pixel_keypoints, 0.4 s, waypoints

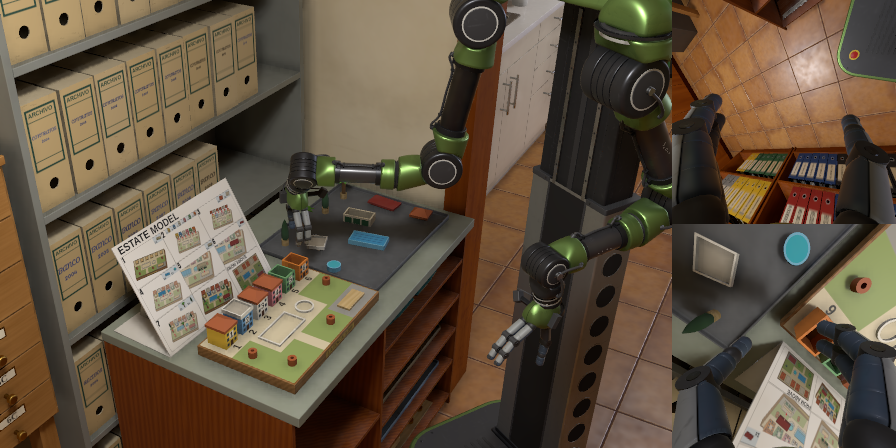R -106 22 2243, 0 86 51, 35 48 -80, 72, tips 0 -45 145, 12 44 147, -12 44 147. L 397 291 1781, -38 88 28, 79 14 60, 126, tips 0 75 145, 12 -74 147, -12 -74 147. Base. Camera 2095, 0 -85 -52

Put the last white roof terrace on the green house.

R478426543479469544476495540t500499500i500500500m500500500 L705628500 B500500500
